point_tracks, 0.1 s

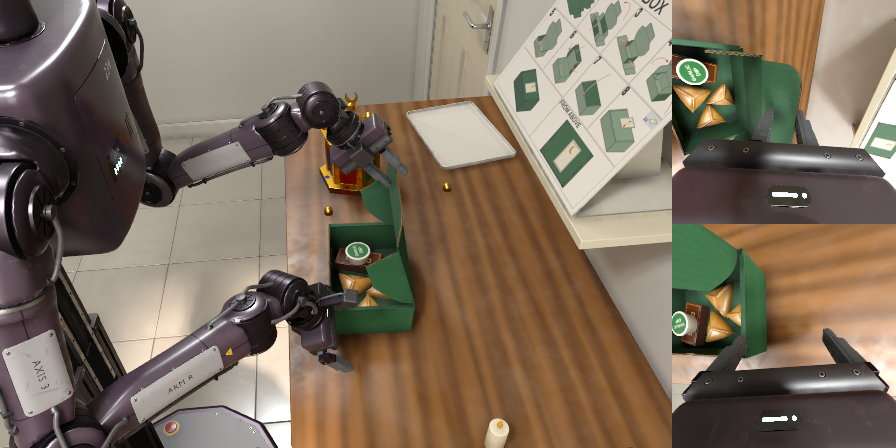R 13 207 1051, 47 46 75, 9 82 -56, 110. L 110 -94 1083, 68 53 50, 73 -51 -45, 30. Base. Camera 1796, -4 -74 -67
0: (309.8, 312.5, 0.960)
1: (339.1, 303.1, 1.087)
2: (345.7, 368.9, 1.014)
10: (350.7, 135.2, 1.023)
11: (403.0, 166.4, 1.072)
12: (382.8, 180.9, 1.094)
base: (0.000, 0.000, 0.000)

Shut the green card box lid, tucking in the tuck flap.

0: (309.6, 313.2, 0.964)
1: (337.9, 305.3, 1.092)
2: (344.8, 370.3, 1.017)
10: (352.0, 143.0, 1.035)
11: (402.8, 174.0, 1.085)
12: (384.8, 186.8, 1.105)
